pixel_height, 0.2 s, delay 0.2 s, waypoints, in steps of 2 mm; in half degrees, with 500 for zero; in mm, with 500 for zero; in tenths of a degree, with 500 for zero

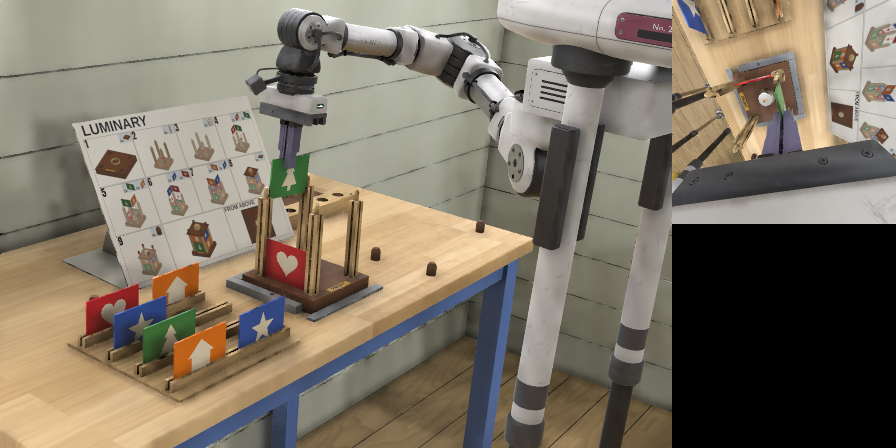R -53 444 1573, -5 100 -5, -79 -1 61, 2. Base. Camera 1509, 2 33 94, 100 -7 0

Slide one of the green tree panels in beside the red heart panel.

R284165527501500499498 B500500500
